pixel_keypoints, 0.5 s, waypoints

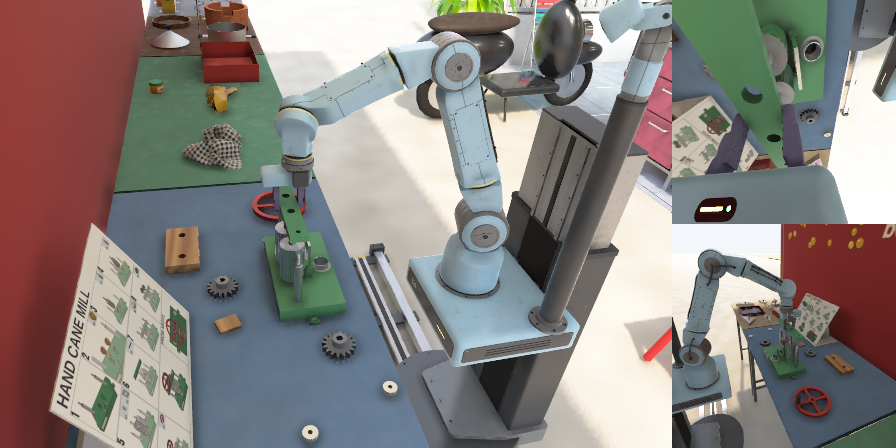R -86 -49 1175, -5 84 54, 97 -10 24, 39. Base. Camera 1650, 5 -82 -57

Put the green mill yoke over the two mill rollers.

R462396503451471504472467502 B500500500
